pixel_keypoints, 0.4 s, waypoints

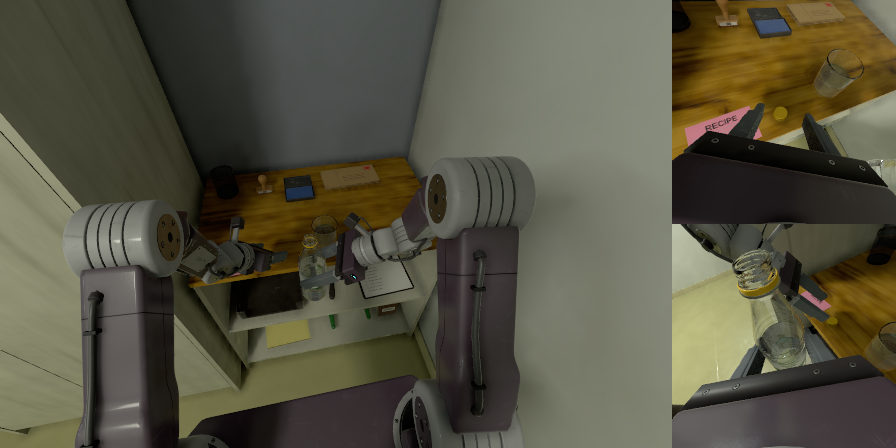R -64 112 697, -81 35 47, 9 -72 69, 60. L -184 78 833, 26 1 97, 93 26 -25, 66. Camera 1517, 0 -69 -73

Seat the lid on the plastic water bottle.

R514553520471593524476557514 L412545500448546500422533500
